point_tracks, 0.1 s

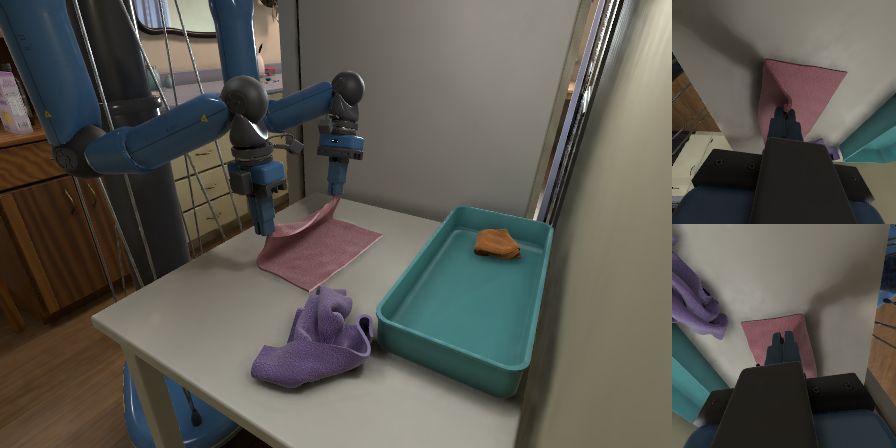R -132 5 688, 7 91 41, -81 -19 56, 4. L -1 -80 860, -12 98 17, 81 19 -56, 4. Base. Camera 1218, 0 -89 -45
0: (253.7, 162.5, 0.639)
1: (268.4, 227.3, 0.681)
2: (259.1, 224.7, 0.695)
10: (340.9, 135.6, 0.840)
11: (338.7, 189.2, 0.854)
12: (330.4, 187.7, 0.867)
base: (0.000, 0.000, 0.000)

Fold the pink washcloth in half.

0: (273.3, 178.4, 0.627)
1: (284.1, 242.9, 0.672)
2: (273.5, 238.9, 0.686)
10: (357.9, 147.7, 0.826)
11: (352.8, 201.6, 0.844)
12: (344.3, 199.4, 0.857)
